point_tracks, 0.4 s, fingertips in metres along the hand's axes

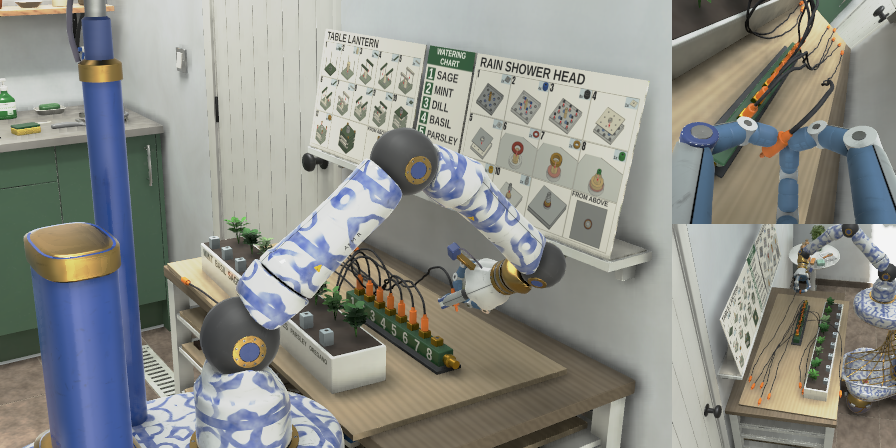R 217 133 1624, -46 27 85, 79 -32 53, 7, tips 0 -15 132, 8 8 132, -4 8 131. Base. Camera 1623, 0 -95 -31
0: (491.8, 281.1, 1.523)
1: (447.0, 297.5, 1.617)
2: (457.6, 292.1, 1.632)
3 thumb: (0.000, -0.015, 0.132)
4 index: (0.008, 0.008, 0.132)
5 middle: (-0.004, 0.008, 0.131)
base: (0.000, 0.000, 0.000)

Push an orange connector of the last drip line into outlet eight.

0: (487.9, 307.8, 1.524)
1: (435.8, 305.9, 1.614)
2: (443.0, 301.1, 1.625)
3 thumb: (0.000, 0.000, 0.123)
4 index: (-0.008, -0.004, 0.118)
5 middle: (0.007, -0.004, 0.118)
